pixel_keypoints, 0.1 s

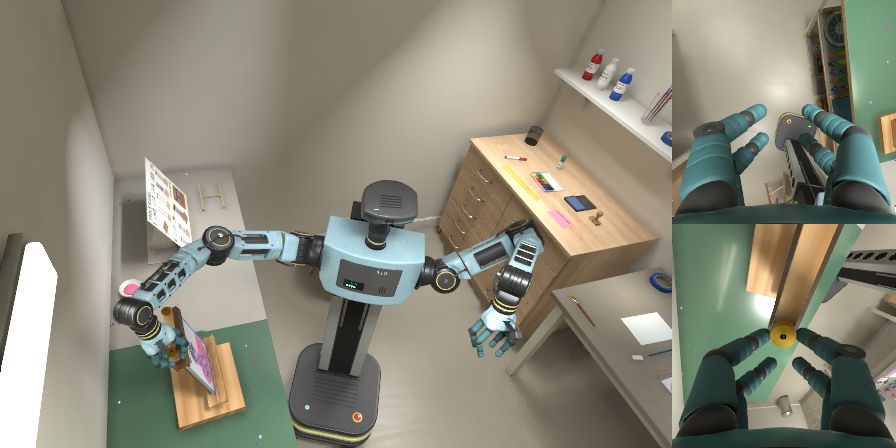R -446 362 1232, 18 67 72, 75 -56 34, 24, tips 18 -21 131, 19 20 131, -19 17 131, -19 -16 131. L 409 335 1211, -16 88 45, -97 -7 -22, 36, tips 19 26 131, 19 -26 131, -19 -26 131, -19 26 131. Base. Camera 1589, 12 -70 -70

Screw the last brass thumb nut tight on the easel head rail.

R317661500332699503342691496t500503499i500494498m500497499r500504499 L663630500639682499659683501t500500500i500499500m500500500r500500500 B500500500
